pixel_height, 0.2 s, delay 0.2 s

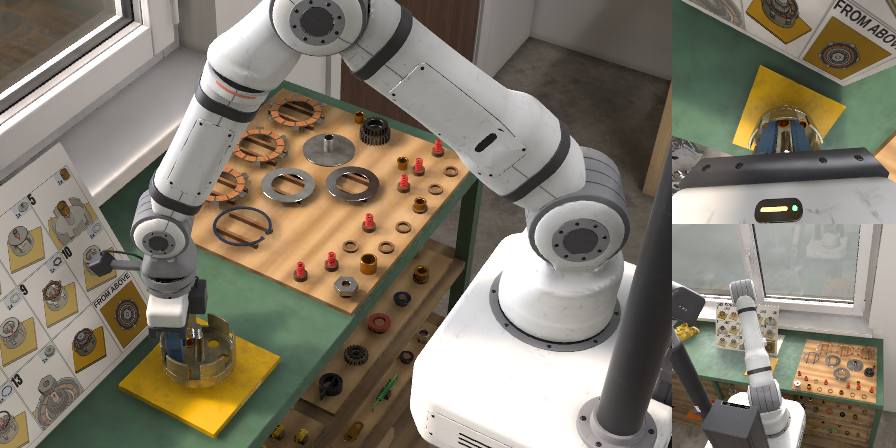R -191 1130 1026, 0 100 1, 1 -1 100, 18. Base. Camera 1192, 1 66 75, 100 -2 0

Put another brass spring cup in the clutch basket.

R176347058500500500492 B500500500
